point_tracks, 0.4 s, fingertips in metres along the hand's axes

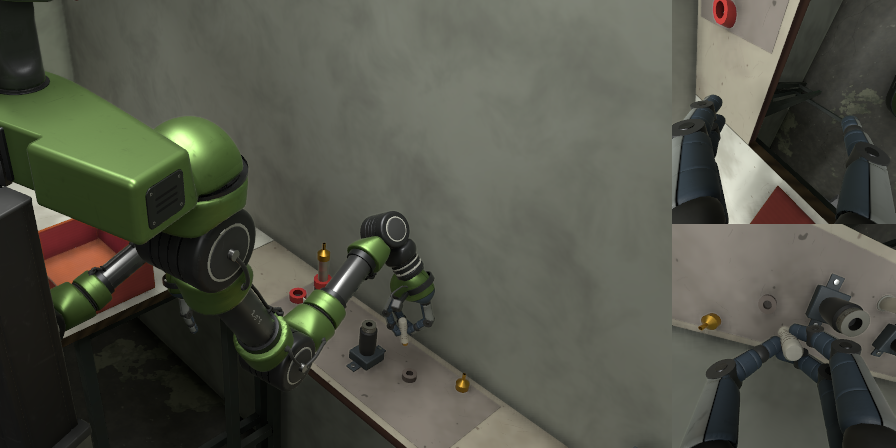R 147 218 1620, -6 82 56, -91 -27 31, 0, tips 0 -10 142, 12 14 147, -12 -3 141. L -289 169 1752, 34 49 80, -41 84 -35, 126, tips 0 75 145, 12 -74 147, -12 -74 147. Base. Camera 2027, 4 -83 -55
0: (411.9, 282.4, 1.552)
1: (410.0, 328.8, 1.617)
2: (401.0, 325.8, 1.623)
3 thumb: (0.000, -0.010, 0.142)
4 index: (0.012, 0.014, 0.147)
5 middle: (-0.012, -0.003, 0.141)
10: (180.9, 274.5, 1.656)
11: (192.2, 326.6, 1.726)
12: (222.1, 269.8, 1.777)
13 thumb: (0.000, 0.075, 0.145)
14 index: (0.012, -0.074, 0.147)
15 middle: (-0.012, -0.074, 0.147)
base: (0.000, 0.000, 0.000)

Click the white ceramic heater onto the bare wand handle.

0: (386.9, 253.1, 1.533)
1: (383.2, 300.5, 1.600)
2: (373.9, 298.0, 1.603)
3 thumb: (0.000, 0.012, 0.130)
4 index: (0.012, -0.017, 0.130)
5 middle: (-0.012, -0.014, 0.134)
10: (180.8, 274.4, 1.656)
11: (192.0, 326.6, 1.726)
12: (222.0, 269.8, 1.777)
